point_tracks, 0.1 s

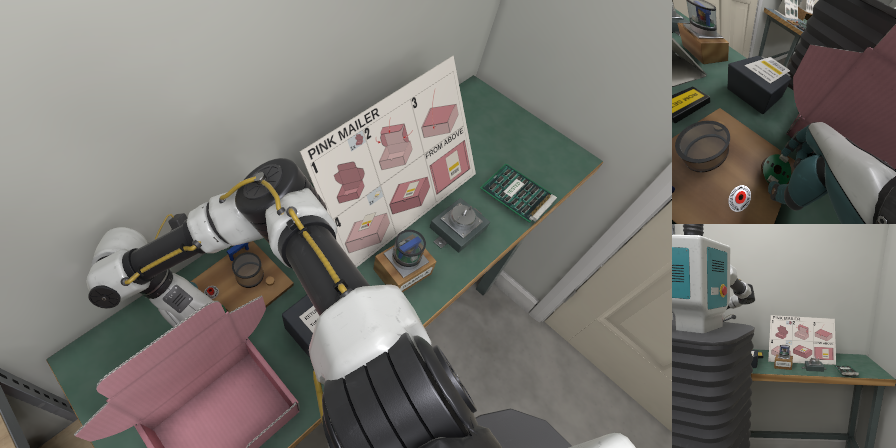R -241 172 917, 9 38 92, 77 56 -31, 25, tips 15 19 124, 15 75 125, 7 44 68, -9 40 61, -21 39 55. Base. Camera 1738, 1 -54 -84
0: (187.6, 296.7, 0.807)
1: (203.0, 304.2, 0.924)
2: (219.0, 318.5, 0.910)
3: (0.015, 0.019, 0.124)
4: (0.015, 0.075, 0.125)
5: (0.007, 0.044, 0.068)
6: (-0.009, 0.040, 0.061)
7: (-0.021, 0.039, 0.055)
base: (0.000, 0.000, 0.000)

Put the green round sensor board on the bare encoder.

0: (169.5, 308.3, 0.780)
1: (190.3, 313.1, 0.897)
2: (200.1, 324.6, 0.888)
3: (0.016, 0.031, 0.122)
4: (0.016, 0.064, 0.123)
5: (0.007, 0.044, 0.066)
6: (-0.010, 0.040, 0.059)
7: (-0.021, 0.040, 0.053)
